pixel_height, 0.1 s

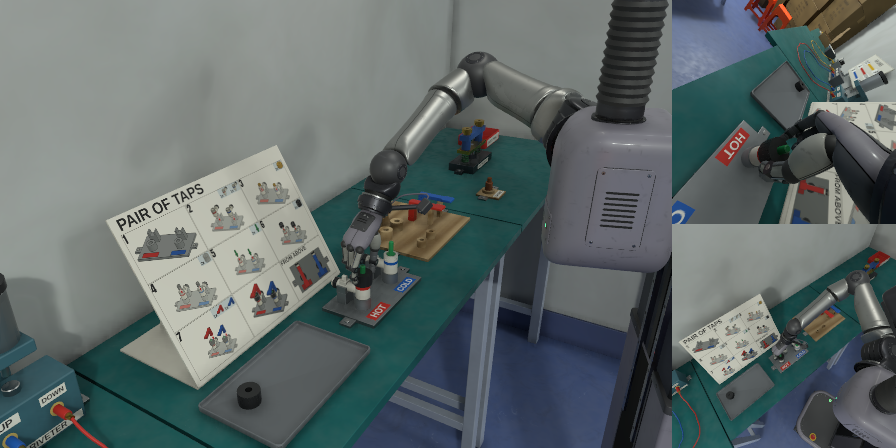R 37 558 944, -1 100 3, -62 2 -79, 24, tips 15 14 105, 12 63 105, 6 38 59, -9 35 53. Base. Camera 639, -1 43 90, 100 3 0

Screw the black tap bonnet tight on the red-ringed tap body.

R362273080500500500501t488500500i511499500m500500500r500500500 B500500500
